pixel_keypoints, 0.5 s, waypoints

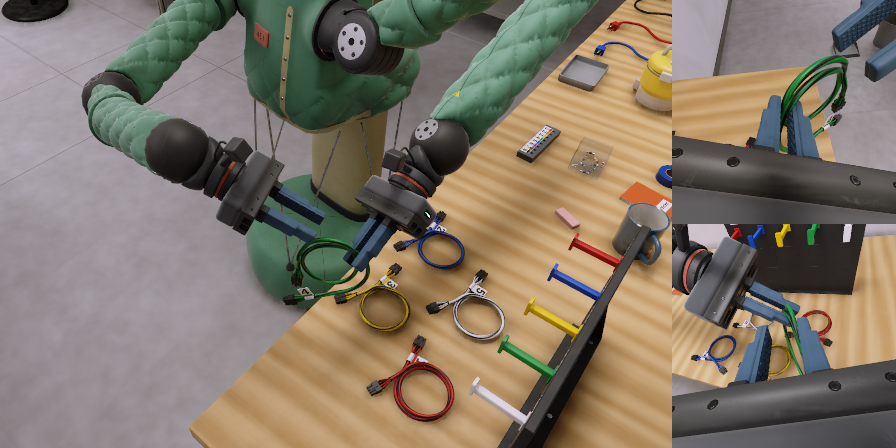R -35 1 768, 87 48 12, -30 69 -66, 28. L 30 51 786, -59 80 -10, -62 -37 69, 9. Camera 826, 1 -68 -73

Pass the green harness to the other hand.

R342379490426424494410464485 L571445490529551482539557491
